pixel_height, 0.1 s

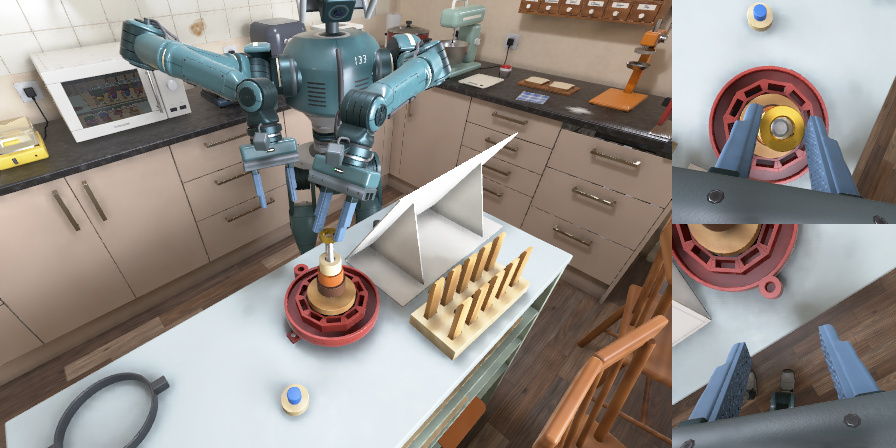R -132 414 606, 11 95 -29, -94 0 -35, 55. L -21 387 466, -29 86 -41, -82 0 57, 35. Base. Camera 617, -1 63 78, 100 2 0

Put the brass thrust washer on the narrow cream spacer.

R277198203 L328230227500500500465 B500500500
